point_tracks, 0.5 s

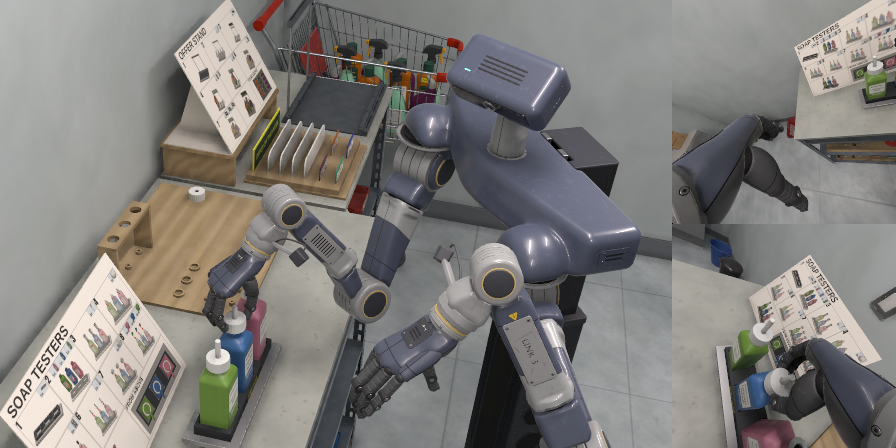R -191 178 1635, -5 82 57, -83 28 -48, 35, tips 15 21 124, 24 71 125, 6 70 125, -10 42 56, -22 42 51. L 85 239 1251, -6 82 57, 95 -12 27, 96, tips 15 12 123, 21 -106 124, 4 -106 125, -13 -107 122, -28 -104 102. Base. Camera 1286, 6 -82 -57
0: (232.0, 267.0, 1.567)
1: (245.6, 313.0, 1.649)
2: (219.8, 322.6, 1.622)
3: (0.015, 0.021, 0.124)
4: (0.024, 0.071, 0.125)
5: (0.006, 0.070, 0.125)
6: (-0.010, 0.042, 0.056)
7: (-0.022, 0.042, 0.051)
10: (403.5, 327.5, 1.182)
11: (431.9, 383.2, 1.267)
12: (356.2, 397.1, 1.235)
13: (0.015, 0.012, 0.123)
14: (0.021, -0.106, 0.124)
15: (0.004, -0.106, 0.125)
16: (-0.013, -0.107, 0.122)
17: (-0.028, -0.104, 0.102)
base: (0.000, 0.000, 0.000)

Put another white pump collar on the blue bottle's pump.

0: (233.0, 269.0, 1.564)
1: (244.5, 310.7, 1.655)
2: (221.3, 328.3, 1.611)
3: (0.016, 0.015, 0.124)
4: (0.024, 0.076, 0.125)
5: (0.006, 0.075, 0.125)
6: (-0.011, 0.042, 0.057)
7: (-0.021, 0.041, 0.052)
10: (403.2, 327.5, 1.182)
11: (431.7, 383.4, 1.267)
12: (355.9, 397.2, 1.235)
